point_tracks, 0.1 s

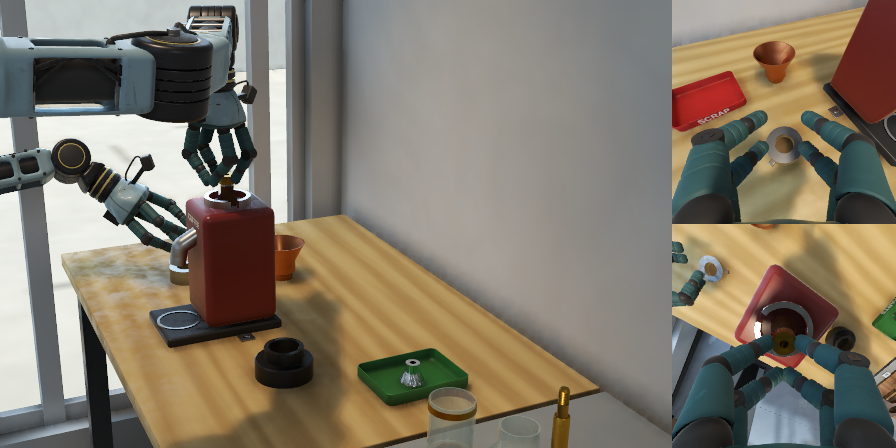R -177 -72 1421, 0 95 33, 85 17 -50, 17, tips 19 -16 130, 19 17 130, -19 4 127, -19 -7 127. L -279 18 1650, 81 57 17, -3 32 -95, 33, tips 19 25 131, 19 -24 131, -19 -25 131, -19 24 131. Base. Camera 642, 1 -95 -33
0: (214.7, 96.9, 1.382)
1: (208.2, 173.6, 1.430)
2: (227.7, 177.3, 1.411)
3: (0.019, -0.016, 0.130)
4: (0.019, 0.017, 0.130)
5: (-0.019, 0.004, 0.127)
6: (-0.019, -0.007, 0.127)
10: (118.3, 193.9, 1.629)
11: (173.3, 238.1, 1.625)
12: (178.9, 228.1, 1.675)
13: (0.019, 0.025, 0.131)
14: (0.019, -0.024, 0.131)
15: (-0.019, -0.025, 0.131)
16: (-0.019, 0.024, 0.131)
base: (0.000, 0.000, 0.000)

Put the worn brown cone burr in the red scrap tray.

0: (222.2, 97.0, 1.379)
1: (217.6, 175.9, 1.417)
2: (232.6, 175.6, 1.419)
3: (0.018, -0.002, 0.124)
4: (0.019, -0.003, 0.121)
5: (-0.019, -0.008, 0.120)
6: (-0.019, 0.005, 0.121)
10: (118.4, 193.9, 1.630)
11: (173.3, 238.2, 1.625)
12: (179.0, 228.1, 1.675)
13: (0.019, 0.024, 0.131)
16: (-0.019, 0.025, 0.131)
base: (0.000, 0.000, 0.001)
